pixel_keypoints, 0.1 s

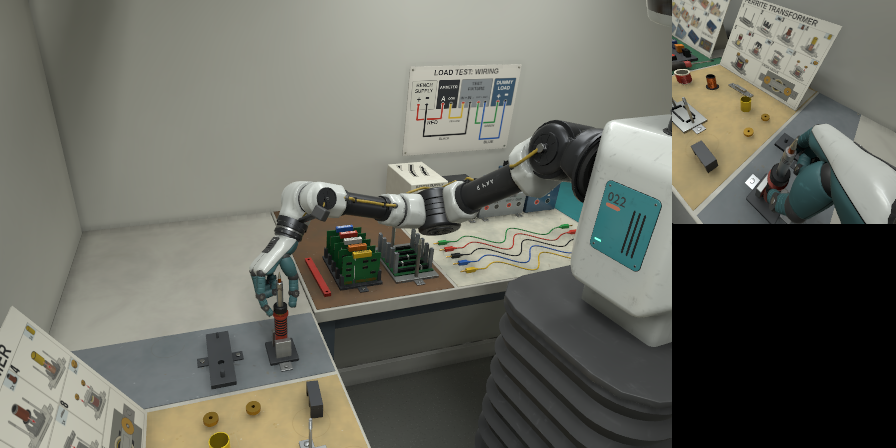R -111 163 977, 20 97 13, -83 24 -51, 21, tips 15 22 124, 15 72 126, 7 44 74, -10 40 66, -22 39 59. Base. Camera 705, 3 -89 -45

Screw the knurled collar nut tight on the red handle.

R423537487449613502438626496t500500500i500500500m500500499r500500500l501500499 B500500500
